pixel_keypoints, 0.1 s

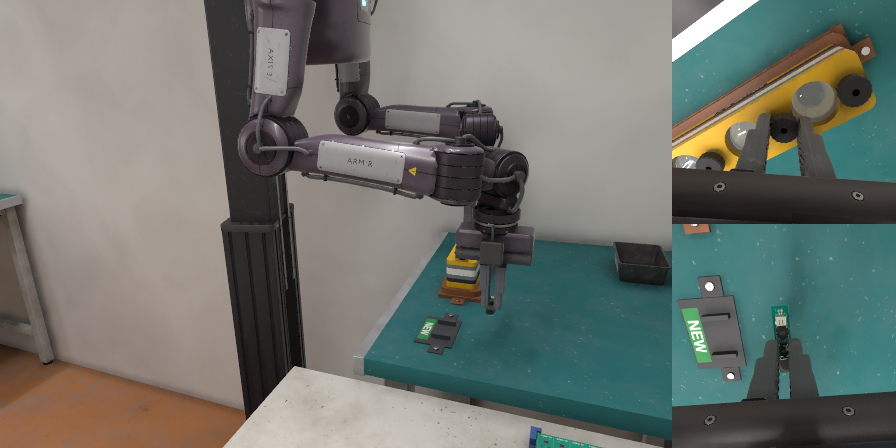R 249 120 802, 5 95 31, 92 8 -39, 8. L 300 9 1078, 5 95 31, 86 -20 46, 22. Base. Camera 446, -5 -95 -31

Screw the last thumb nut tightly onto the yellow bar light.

R657505501647609499661612502 L639423500649502501627509500 B500500500
